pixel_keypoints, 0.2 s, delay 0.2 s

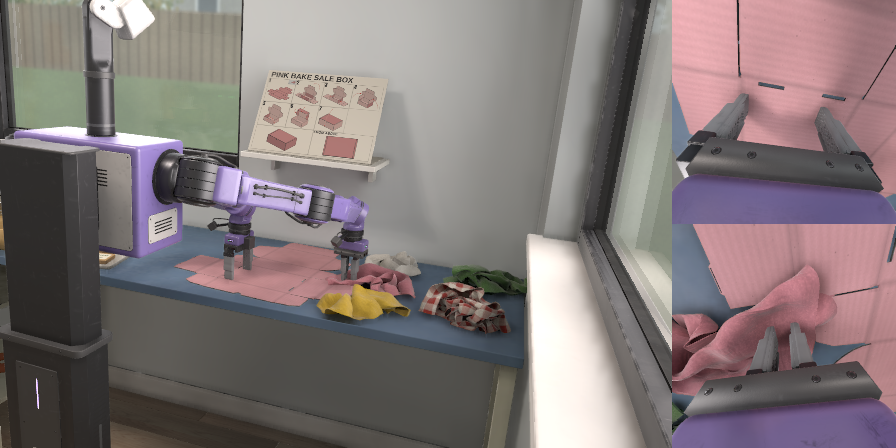R 40 163 1808, -7 97 25, -92 -16 36, 20. L -300 143 1797, -7 96 25, 38 -21 90, 94. Base. Camera 629, 7 -96 -25

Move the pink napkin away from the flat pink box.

R515522501518579501506575501 L389512503399559506378577501 B500500500
